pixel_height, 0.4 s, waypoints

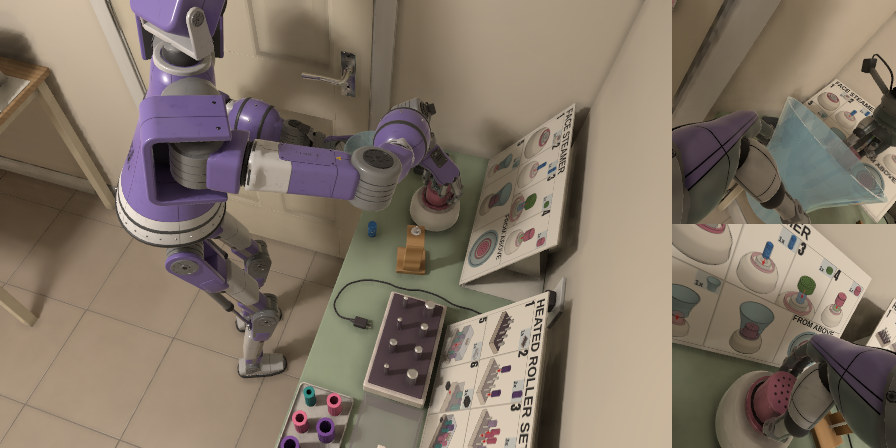R 236 1049 827, 0 100 1, 74 0 -68, 61, tips 15 8 124, 24 84 126, 6 85 126, -10 40 66. L 61 1093 943, 61 28 -74, -77 0 -64, 92, tips 14 7 124, 20 -102 125, 4 -96 126, -12 -95 121. Base. Camera 1156, -2 82 57, 100 2 0

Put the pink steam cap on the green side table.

R438188106499575501488t500506500i500495500m500494500r500500500 L367165063500500500486t502480503i500512503m500504500r500500500 B500500500
